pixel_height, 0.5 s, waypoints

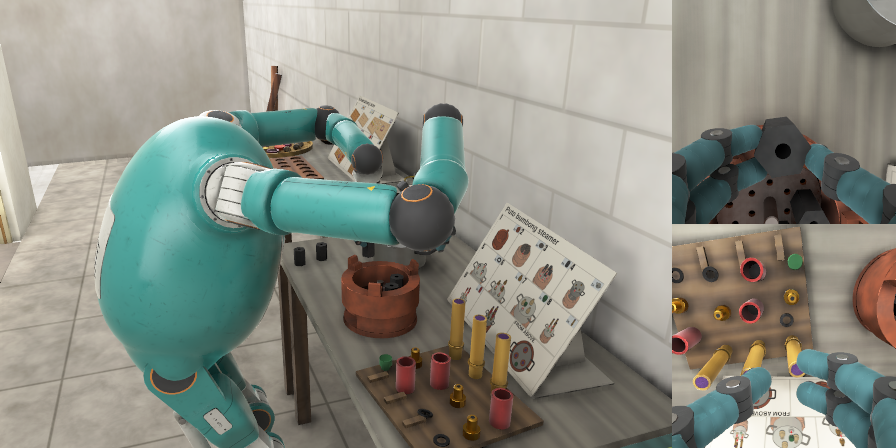R 190 457 1056, 0 100 2, -31 -2 95, 16, tips 0 -17 145, 12 16 146, -12 16 146. L 74 585 1376, 4 96 26, 96 -10 24, 24, tips 0 21 145, 12 -22 147, -12 -18 146. Base. Camera 769, -1 37 93, 100 2 0

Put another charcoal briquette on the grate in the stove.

R435240313500500500501t500500500i500500500m500500500 L379254160500512500485t500495498i500506498m500503500 B500500500
